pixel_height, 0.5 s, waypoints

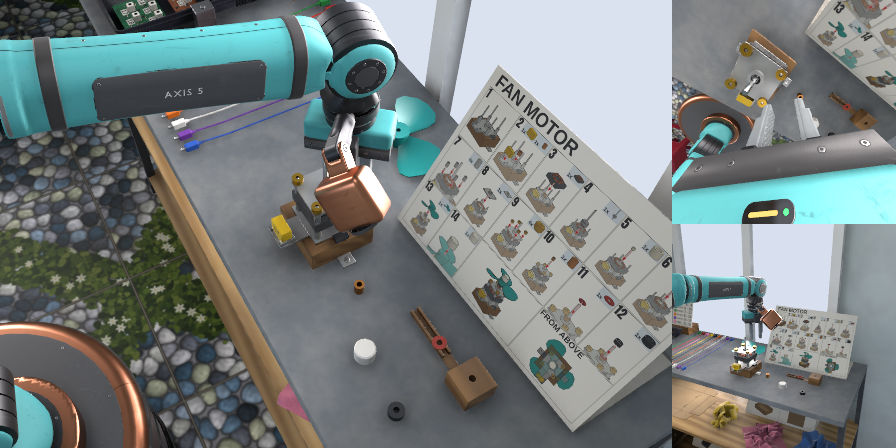R 18 737 608, 0 100 0, 98 0 -22, 30. Camera 926, 0 81 58, 100 0 0

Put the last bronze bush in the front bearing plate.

R359278034500518500500
